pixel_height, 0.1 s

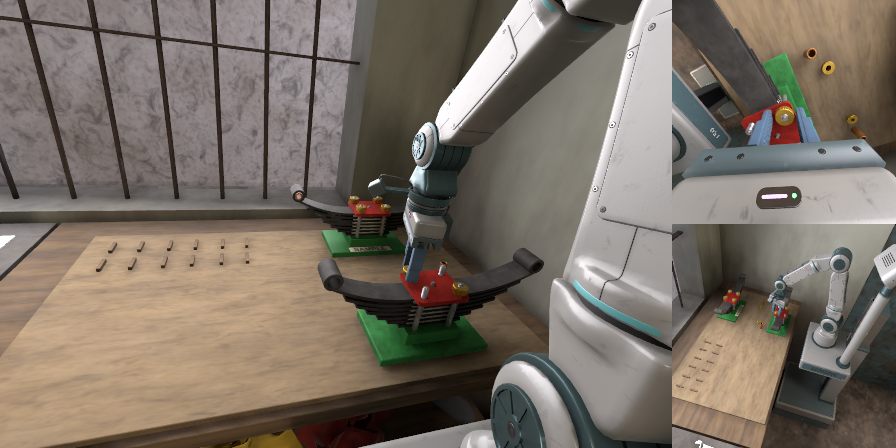R 173 316 492, 0 100 0, 7 0 100, 34. Base. Camera 462, 5 44 90, 99 -11 0

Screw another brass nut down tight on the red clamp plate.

R410268147500440500500 B500500500
